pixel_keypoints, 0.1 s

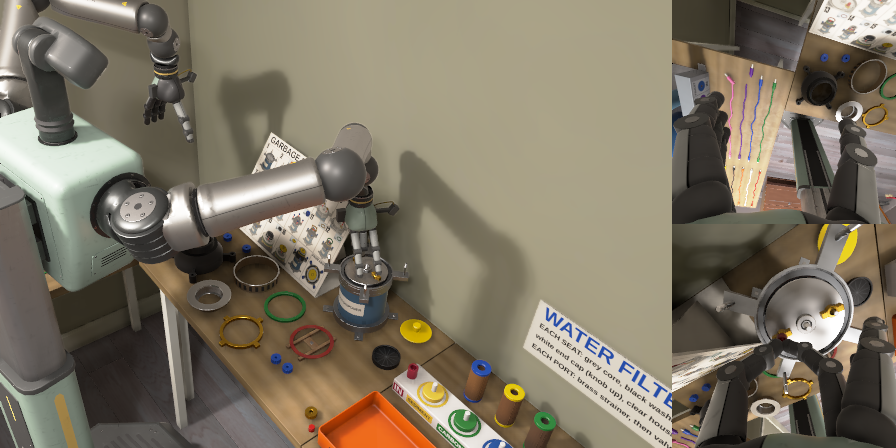R 55 68 1598, -2 83 56, 28 54 -79, 0, tips 0 -10 144, 23 91 139, 0 5 145, -23 87 141. L -440 -261 1708, -7 80 60, 76 43 -48, 126, tips 0 76 145, 23 -74 147, 0 -74 147, -23 -74 147. Base. Camera 1201, 7 -79 -60

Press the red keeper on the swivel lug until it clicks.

R523474486518527493522543481t500487500i500510491m500516501r500513491 L332291500353368500319339500 B500500500
